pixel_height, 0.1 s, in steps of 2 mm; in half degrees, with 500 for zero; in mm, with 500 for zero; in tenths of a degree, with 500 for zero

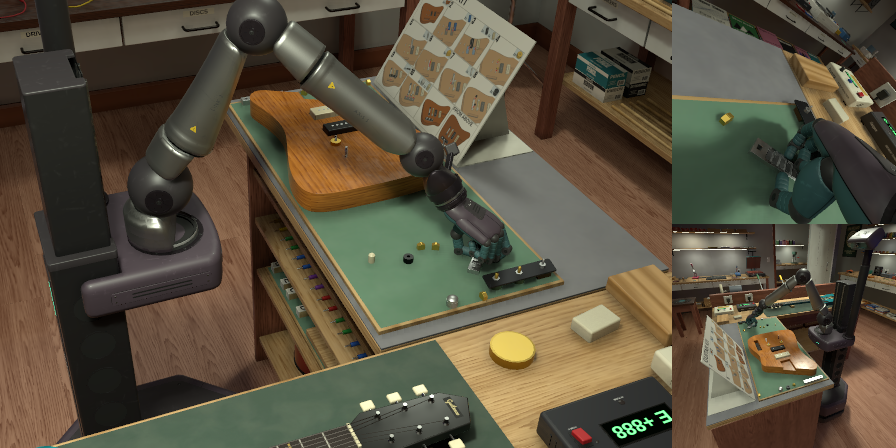R 282 967 1248, 3 100 -1, 93 -3 -36, 8, tips 17 31 106, 18 64 107, 6 43 74, -10 40 66, -21 39 59. Base. Camera 1831, 1 58 81, 100 -2 0

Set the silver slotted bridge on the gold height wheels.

R478260432500500500492t501508497i501492497m500500498r500500498l501500498 B500500500
